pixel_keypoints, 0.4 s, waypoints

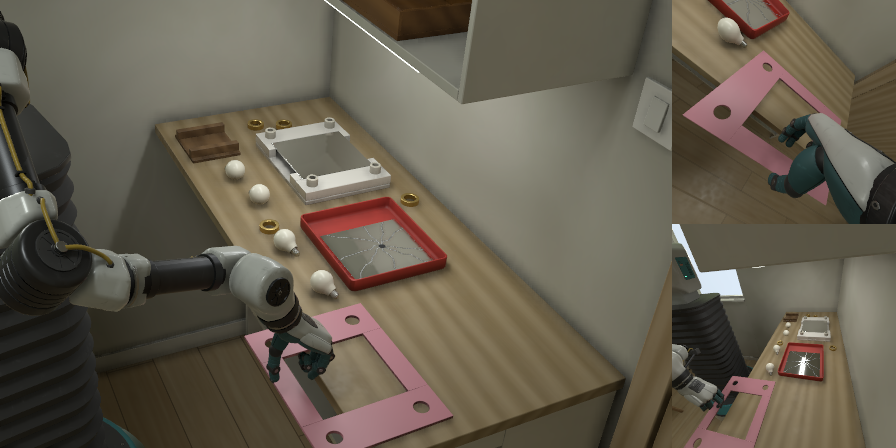R -70 240 1413, -23 86 46, 85 -6 53, 49, tips 15 14 124, 24 78 125, 6 79 125, -10 40 66, -22 39 59. Base. Camera 1033, 6 -83 -55

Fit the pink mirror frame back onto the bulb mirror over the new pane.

R472641507436734506476725507t500500500i500501500r500501500l500500499 B500500500
